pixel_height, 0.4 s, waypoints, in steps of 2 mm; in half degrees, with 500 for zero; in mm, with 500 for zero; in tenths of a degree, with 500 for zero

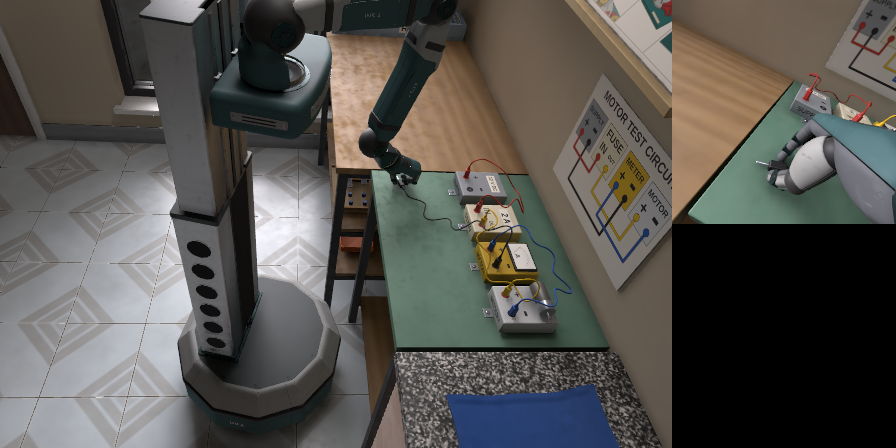R 269 946 1073, -1 95 31, 100 0 1, 8, tips 16 30 125, 15 63 126, 7 43 74. Base. Camera 1762, 6 73 68, 100 -8 0

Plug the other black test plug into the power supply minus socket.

R400181408500500500492t500507499i501490499m499500499 B500500500
